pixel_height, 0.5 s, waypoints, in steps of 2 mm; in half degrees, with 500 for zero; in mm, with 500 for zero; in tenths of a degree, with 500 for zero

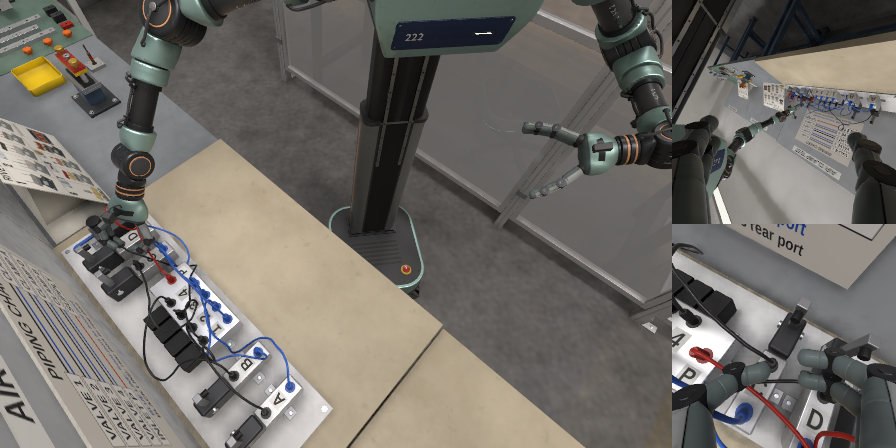R -508 826 408, -28 78 -57, -96 -18 22, 24, tips 0 -21 130, 12 20 130, -12 20 131. L 441 601 522, -93 35 12, 2 36 -93, 126, tips 0 75 145, 12 -74 147, -12 -74 147. Base. Camera 1780, 2 86 51, 100 -2 0

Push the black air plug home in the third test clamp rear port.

R122241495474493530501t500499500i500500500m500500500 L532159590 B500500500
